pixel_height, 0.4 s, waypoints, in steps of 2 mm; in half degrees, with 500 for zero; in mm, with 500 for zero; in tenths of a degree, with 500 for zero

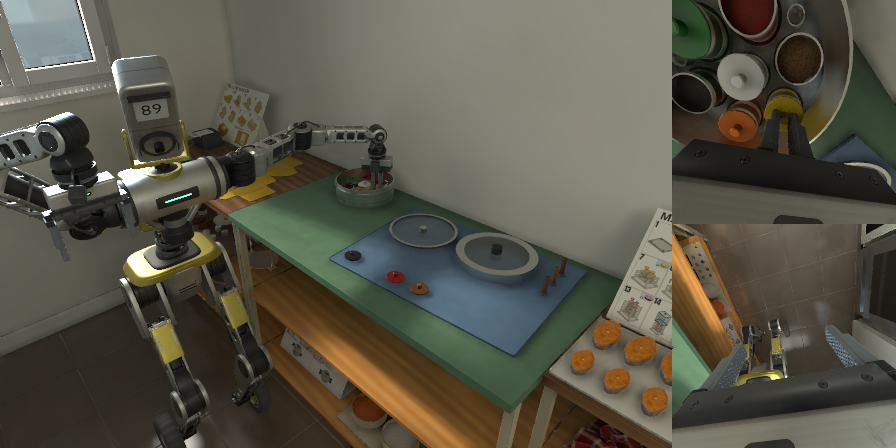R -461 440 743, 0 100 0, -77 0 -64, 110. L 133 756 1633, 1 100 0, 95 -1 -31, 13. Base. Camera 1641, -2 49 87, 100 4 0

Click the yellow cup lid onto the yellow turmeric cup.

R100240601500500500500 L376185443500500500511 B501500500
